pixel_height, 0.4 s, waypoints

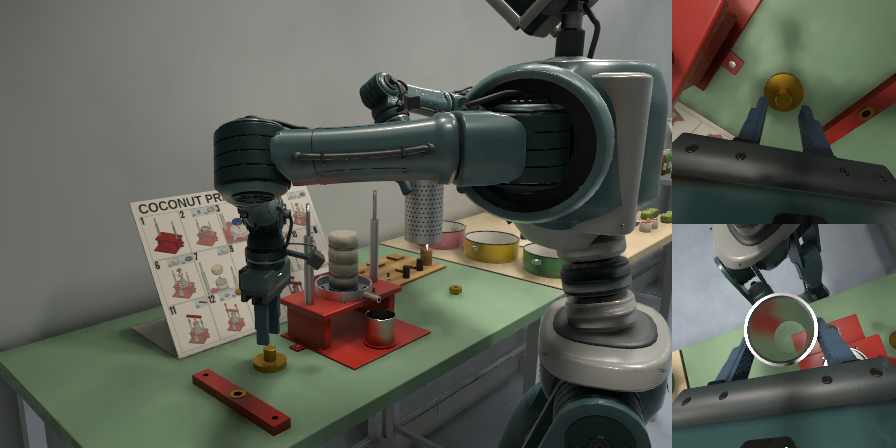R 160 192 1098, 36 81 -46, -79 1 -61, 70. L -118 422 949, 0 100 0, -27 0 -96, 38. Base. Camera 485, 0 24 97, 100 0 0

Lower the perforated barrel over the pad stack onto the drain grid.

R351164331500486500492 L268331064 B500500500
